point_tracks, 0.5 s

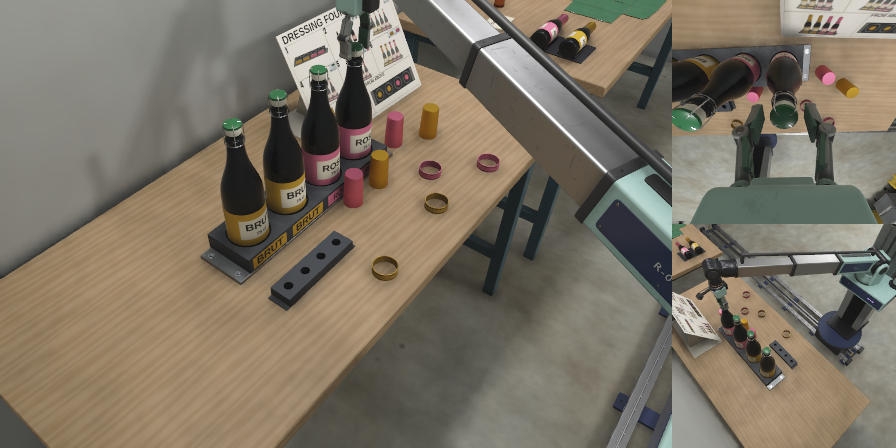R 40 -374 1230, 0 71 70, 62 -55 56, 52. Camera 911, 0 -71 -70
0: (355.5, -10.4, 1.145)
1: (343.5, 52.6, 1.210)
2: (364.0, 39.6, 1.250)

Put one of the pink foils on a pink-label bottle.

0: (356.1, -22.3, 1.131)
1: (342.2, 43.3, 1.191)
2: (366.4, 28.4, 1.238)
